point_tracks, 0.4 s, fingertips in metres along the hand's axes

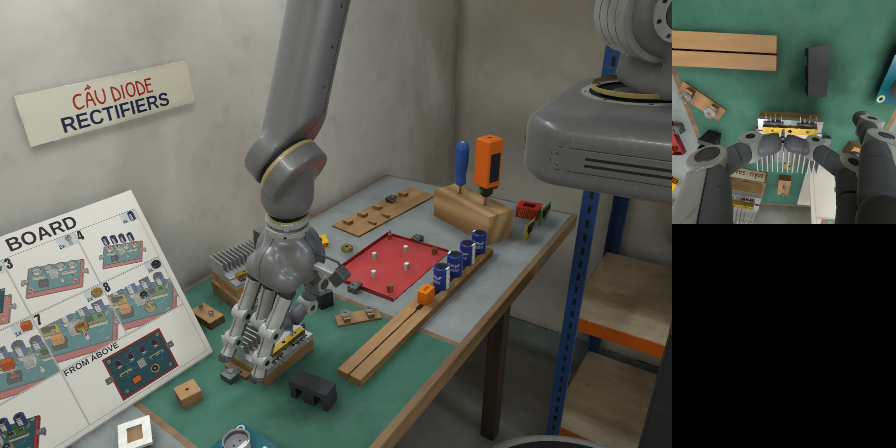R -71 156 807, -3 85 53, -63 40 -66, 2, tips 0 -15 158, 30 98 176, 0 10 160, -30 103 173. Base. Camera 570, -7 -89 -44
0: (287.7, 260.9, 0.743)
1: (294.3, 319.6, 0.814)
2: (284.7, 327.0, 0.800)
3 thumb: (0.000, -0.015, 0.158)
4 index: (0.030, 0.098, 0.176)
5 middle: (0.000, 0.010, 0.160)
6 ring: (-0.030, 0.103, 0.173)
base: (0.000, 0.000, 0.000)

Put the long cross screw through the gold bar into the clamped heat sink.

0: (278.4, 262.0, 0.745)
1: (288.1, 321.7, 0.814)
2: (279.2, 328.6, 0.800)
3 thumb: (0.000, -0.011, 0.156)
5 middle: (0.000, 0.006, 0.158)
6 ring: (-0.030, 0.109, 0.169)
